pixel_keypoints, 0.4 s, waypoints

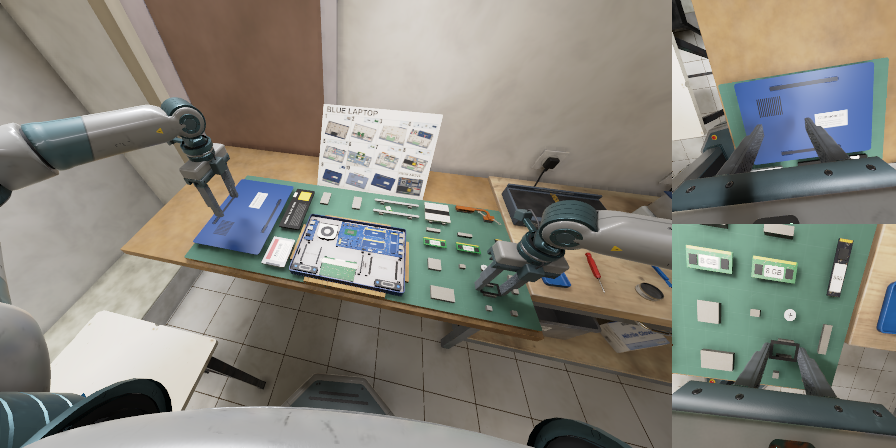R 417 169 601, 0 65 76, 98 17 -14, 51. L -339 -65 692, 0 66 76, 22 -74 64, 76. Base. Camera 601, 0 -65 -76

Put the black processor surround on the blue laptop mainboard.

R675528444634565452660573452 L374419500 B500499500
